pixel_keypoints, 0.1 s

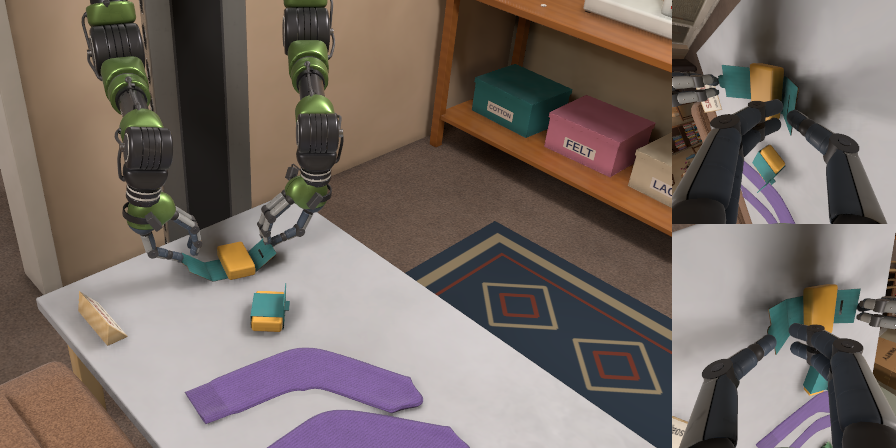R -288 50 1516, 42 63 66, 82 -57 2, 14, tips 0 -17 145, 12 14 146, -12 14 146. L -128 25 1581, -63 75 21, 67 39 63, 5, tips 0 12 146, 12 -10 147, -12 -10 147. Base. Camera 981, 4 -82 -57

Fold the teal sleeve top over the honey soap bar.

R317470499353532500364518498t500507498i500500500m500500500 L474453502432518492426510494t500494498i500500500m500500500 B500500500
